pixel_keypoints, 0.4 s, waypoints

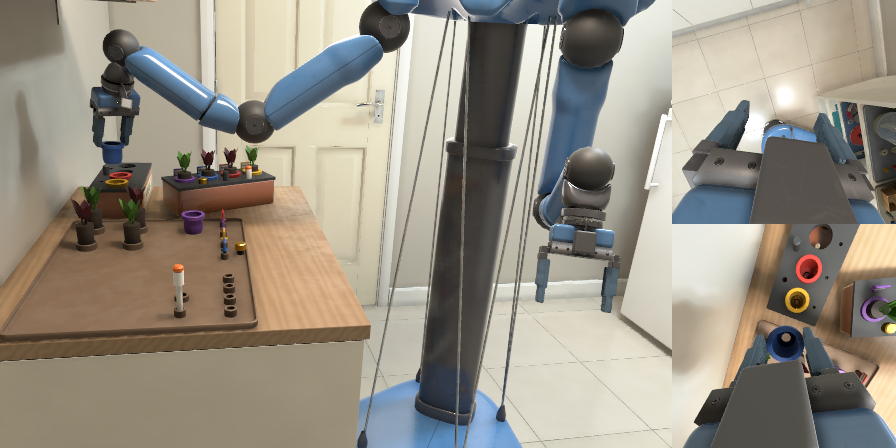R -525 -198 1352, -30 80 52, 74 -15 66, 53. L 397 128 969, -14 99 -4, -97 -13 22, 94. Base. Camera 495, 5 -94 -33

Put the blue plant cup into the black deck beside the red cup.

R283309600271374607297372592 B500500500
